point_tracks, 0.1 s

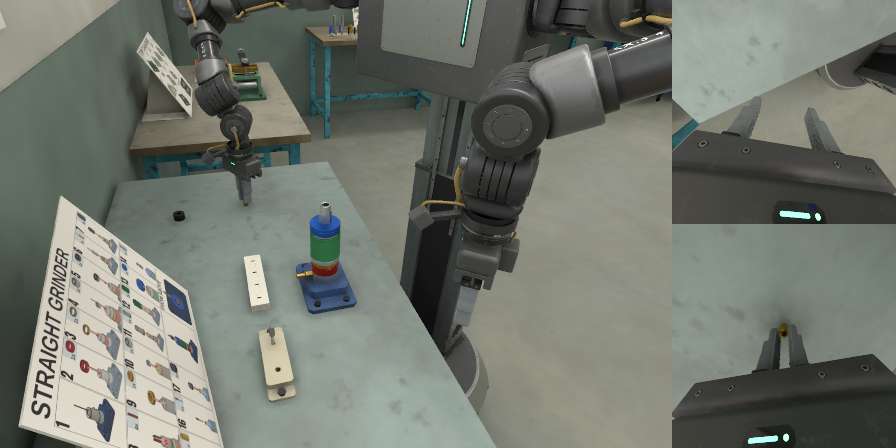R -249 -75 1149, -2 84 55, -73 -39 57, 12. L 190 111 609, -2 83 55, 39 -50 77, 62. Base. Camera 607, 2 -83 -55
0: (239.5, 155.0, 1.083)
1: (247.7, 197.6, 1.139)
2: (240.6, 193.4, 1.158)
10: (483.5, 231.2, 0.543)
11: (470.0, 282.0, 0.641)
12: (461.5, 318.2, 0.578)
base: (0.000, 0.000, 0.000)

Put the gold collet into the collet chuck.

0: (239.4, 154.7, 1.082)
1: (246.2, 196.6, 1.142)
2: (241.8, 194.0, 1.153)
10: (483.8, 231.4, 0.543)
11: (470.2, 282.1, 0.641)
12: (461.6, 318.3, 0.578)
